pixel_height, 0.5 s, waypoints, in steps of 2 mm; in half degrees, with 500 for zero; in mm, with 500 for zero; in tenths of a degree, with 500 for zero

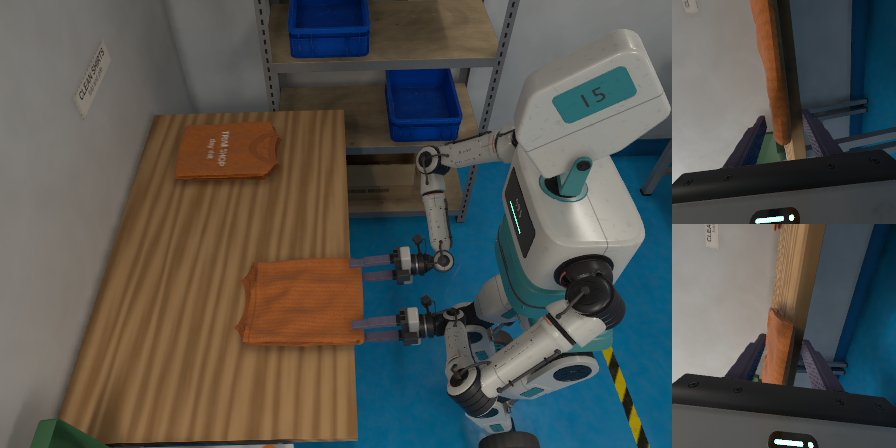R 30 1301 914, -99 14 -1, 14 99 0, 62. L 33 1302 714, -99 13 -1, 13 99 0, 62. Base. Camera 2071, -2 76 64, 100 2 0

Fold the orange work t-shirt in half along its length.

R354269386500499500468 L357330386500499499468 B500500500
